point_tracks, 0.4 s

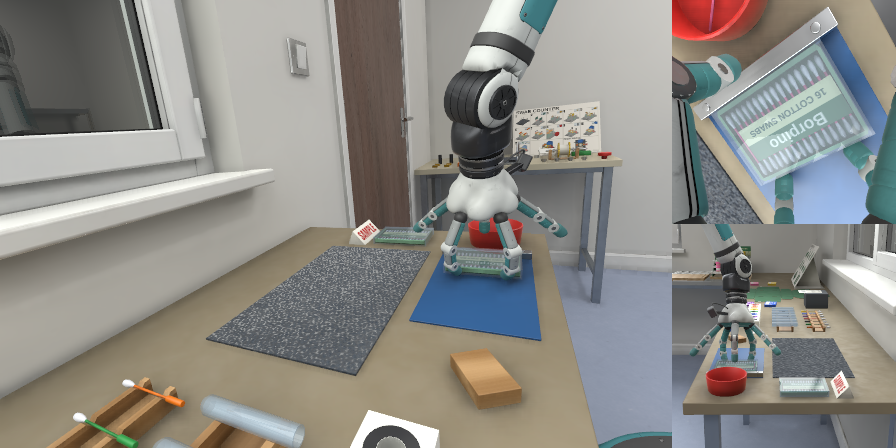R 246 42 578, 24 81 54, -37 59 -72, 108, tips 0 -62 146, 112 -36 130, 36 51 146, -36 50 146, -113 -36 129. Base. Camera 246, -11 -96 -25
0: (480.4, 185.9, 0.514)
1: (483.5, 225.4, 0.625)
2: (479.0, 274.3, 0.532)
3: (0.000, -0.062, 0.146)
4: (0.112, -0.036, 0.130)
5: (0.036, 0.051, 0.146)
6: (-0.036, 0.050, 0.146)
7: (-0.113, -0.036, 0.129)
base: (0.000, 0.000, 0.000)

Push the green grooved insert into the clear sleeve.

0: (480.3, 183.2, 0.507)
1: (483.7, 221.4, 0.622)
2: (478.6, 276.0, 0.520)
3: (0.000, -0.070, 0.146)
4: (0.113, -0.036, 0.130)
5: (0.043, 0.057, 0.147)
6: (-0.041, 0.057, 0.146)
7: (-0.113, -0.036, 0.130)
